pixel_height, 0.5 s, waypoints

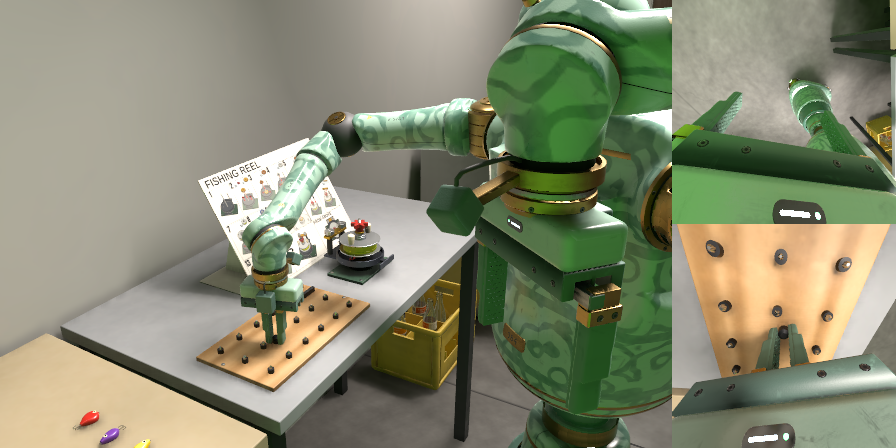R -144 645 1003, -1 100 -1, 97 0 -24, 14. L 141 270 393, 0 100 0, -29 0 96, 110. Base. Camera 670, -1 38 92, 100 4 0

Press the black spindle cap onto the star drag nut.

R311272094500503500487 L531346401 B500500500
